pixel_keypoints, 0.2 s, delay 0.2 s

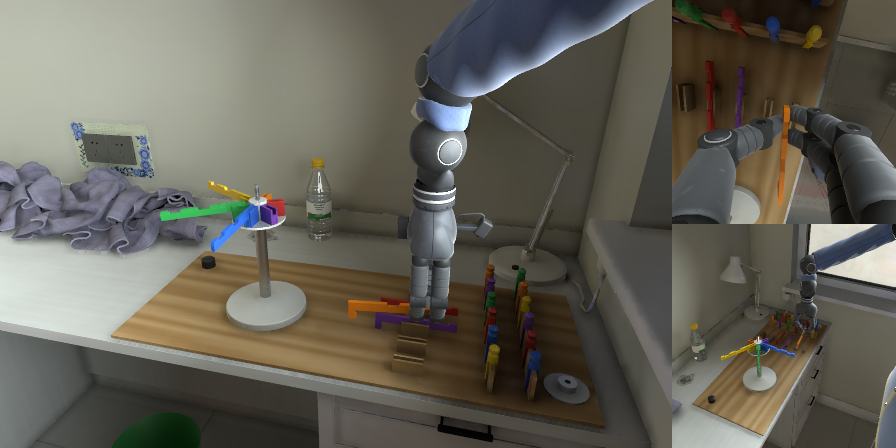R 143 132 755, 2 91 42, -15 42 -90, 0, tips 0 -10 176, 15 12 177, -15 12 178. Base. Camera 558, -1 -91 -41

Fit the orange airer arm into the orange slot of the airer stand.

R554433552551531546553539547t500527484i500479490m500477489 B500500500
